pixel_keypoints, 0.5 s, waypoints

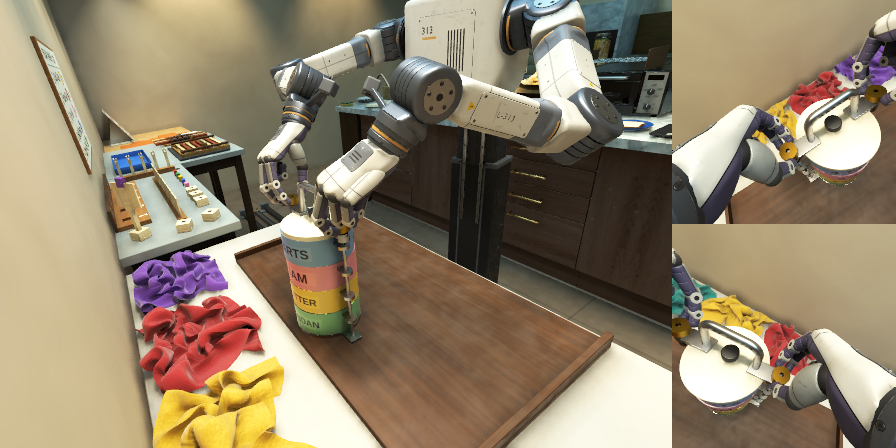R -83 -53 683, 25 94 21, -82 33 -48, 20, tips 16 30 124, 24 64 125, 6 65 125, -10 40 61, -21 40 56. L 10 -2 552, -1 76 65, 91 -27 33, 19, tips 15 -30 124, 24 -64 126, 6 -63 125, -10 -40 61, -21 -40 56. Base. Camera 488, -10 -90 -43

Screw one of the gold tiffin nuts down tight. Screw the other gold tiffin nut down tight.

R447361508462455486449458514t499507498i499497499m500494498r500500496l500500497 L490397497511497482496496517t501485496i499512496m500507498r500500496l500499497 B500500500
